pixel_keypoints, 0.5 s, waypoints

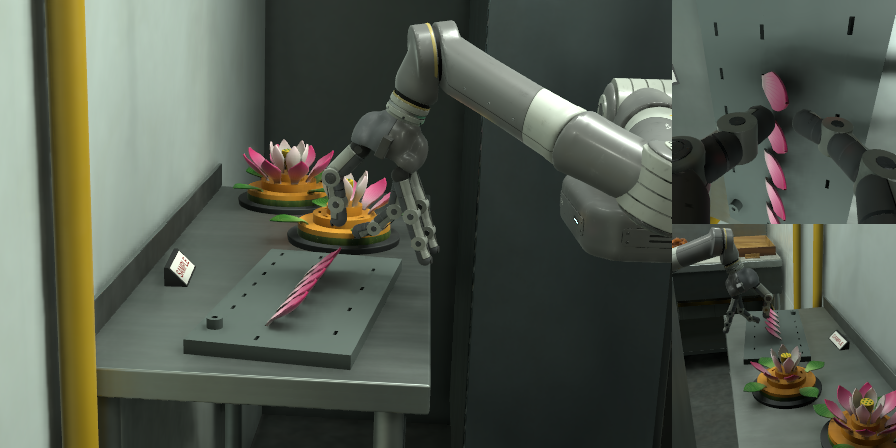R 25 -7 1684, -42 85 33, 88 47 -10, 13, tips 0 -19 176, 30 124 157, 0 17 179, -30 124 158. Base. Camera 527, 2 -97 -25

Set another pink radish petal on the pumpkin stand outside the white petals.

R543413505499508505518523505t500500500i500500500m500499500r500501499 B500500500
